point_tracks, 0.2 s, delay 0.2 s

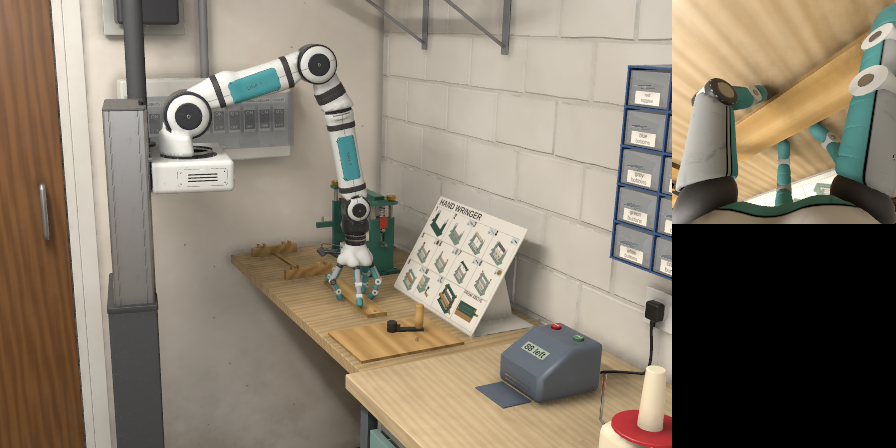R 53 198 2239, -1 97 25, 92 -9 38, 73, tips 0 -45 146, 112 -36 130, 26 36 146, -26 36 146, -113 -36 129. Base. Camera 1598, 1 -97 -25
0: (354.3, 252.1, 2.210)
1: (338.7, 294.7, 2.222)
2: (368.5, 290.7, 2.257)
3: (0.000, -0.045, 0.146)
4: (0.112, -0.036, 0.130)
5: (0.026, 0.036, 0.146)
6: (-0.026, 0.036, 0.146)
7: (-0.113, -0.036, 0.129)
base: (0.000, 0.000, 0.000)

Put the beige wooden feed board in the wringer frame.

0: (354.0, 253.0, 2.210)
1: (339.7, 295.5, 2.224)
2: (367.2, 291.7, 2.256)
3: (0.000, -0.041, 0.146)
4: (0.114, -0.037, 0.128)
5: (0.023, 0.032, 0.146)
6: (-0.023, 0.033, 0.146)
7: (-0.112, -0.037, 0.129)
